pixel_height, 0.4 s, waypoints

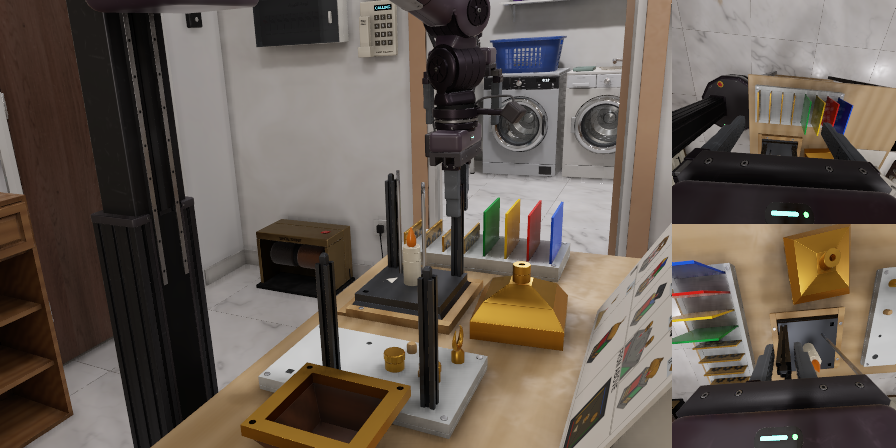R 172 256 895, 1 100 -1, -48 0 -88, 28. L 221 149 1103, 0 100 0, 88 0 -47, 110. Base. Camera 376, -2 29 96, 100 6 0

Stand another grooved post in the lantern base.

R452162189500500500500 L461116227 B500500500
